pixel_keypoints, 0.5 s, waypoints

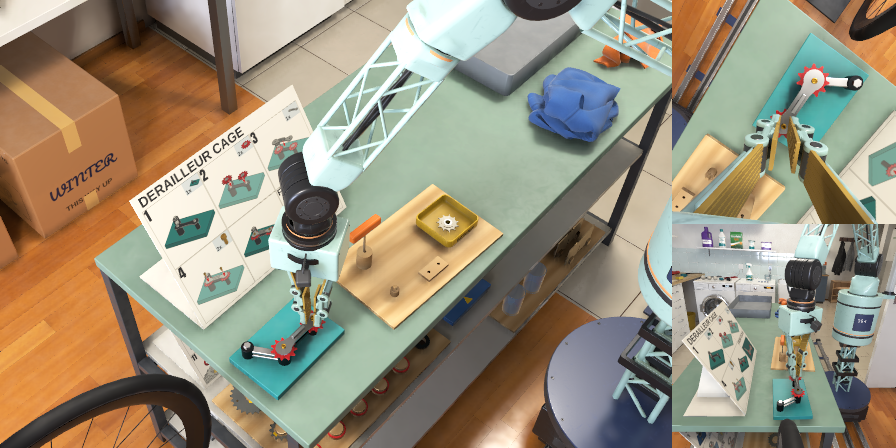R -44 162 1558, 0 64 77, -97 -20 17, 12. Camera 1385, 1 -64 -77

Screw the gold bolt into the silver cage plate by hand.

R475571500484623505468634495
